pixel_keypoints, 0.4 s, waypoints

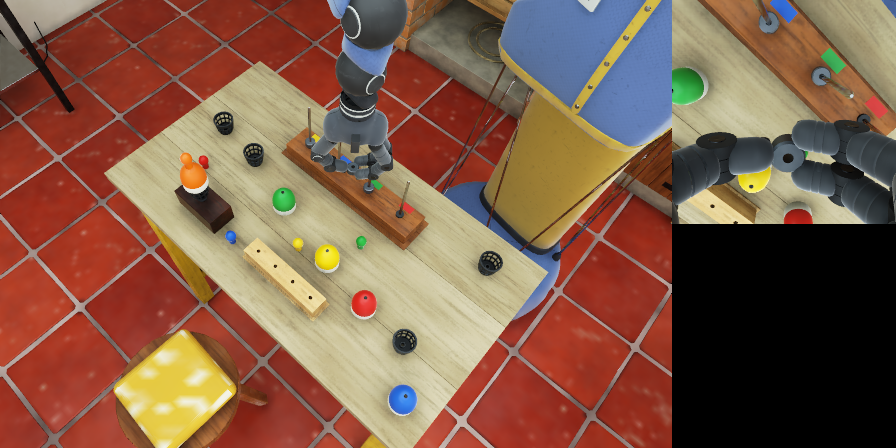R 30 -106 984, -3 47 88, 100 5 1, 11, tips 0 -18 158, 15 14 160, -15 16 160. Base. Camera 992, 2 -47 -88

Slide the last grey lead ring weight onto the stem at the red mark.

R581374484565431486576431486t500505498i500496498m500495498 B500500500
